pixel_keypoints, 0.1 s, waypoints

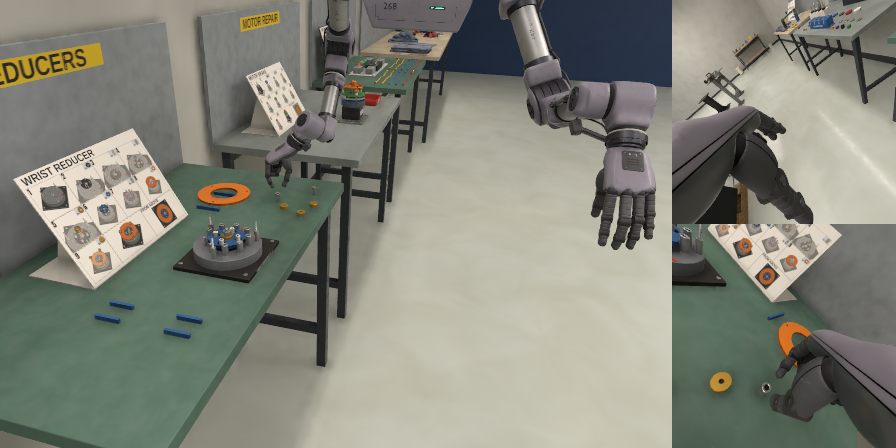R -192 -135 1622, -3 89 46, -100 1 -8, 11, tips 15 28 124, 22 65 126, 5 44 74, -11 40 66, -27 37 60. L 478 2 875, -3 89 46, 25 -44 86, 96, tips 15 12 123, 26 -105 124, 5 -106 125, -16 -106 122, -40 -102 103. Base. Camera 692, 3 -89 -46

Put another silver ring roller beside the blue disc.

R441397502444448502438448502t500500500i500500500m500500499r500500499l500500500 L783406500 B500500500
